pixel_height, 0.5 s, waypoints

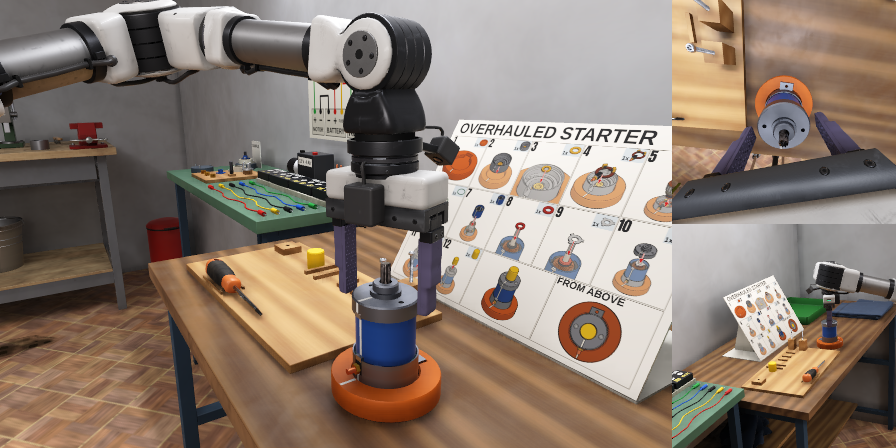R 47 183 438, 1 100 0, 78 -1 -63, 83. Camera 298, 0 25 97, 100 2 0

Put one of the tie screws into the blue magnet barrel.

R384245158500510500460
